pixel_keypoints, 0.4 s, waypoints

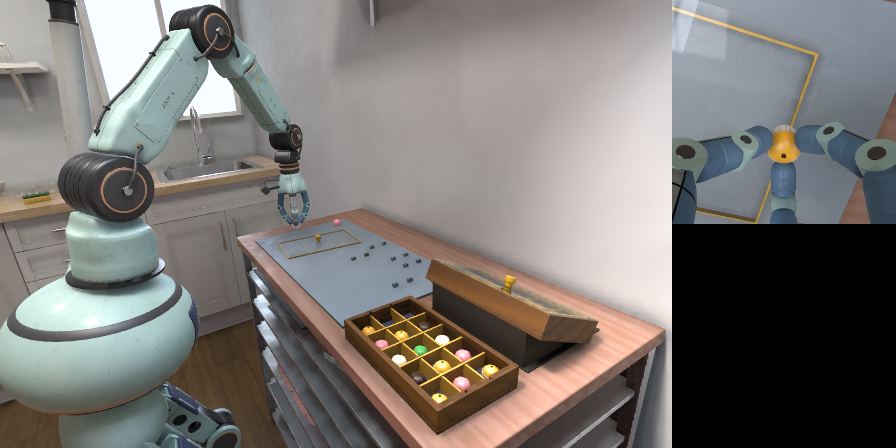R -125 -12 1145, 8 95 32, -15 -30 94, 18, tips 0 -17 146, 15 8 146, -15 8 146. Base. Camera 425, -8 -94 -32

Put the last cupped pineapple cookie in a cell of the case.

R476449378478514387482510376t500506497i492496496m508496496
